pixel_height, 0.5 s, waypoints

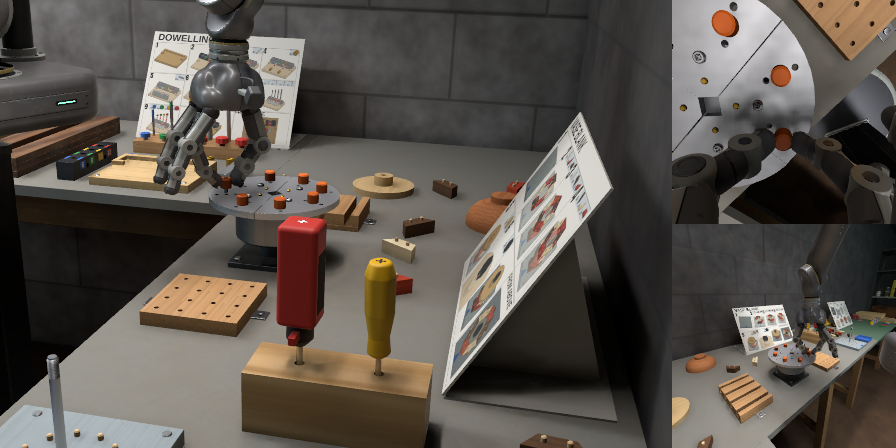R -164 332 1191, -4 100 -2, -88 -4 -47, 12, tips 0 -20 176, 30 95 176, 0 16 178, -30 95 176. Camera 478, 1 33 95, 100 -3 0

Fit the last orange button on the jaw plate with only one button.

R225179136499500500488t500511496i500501499m500485494r500500500
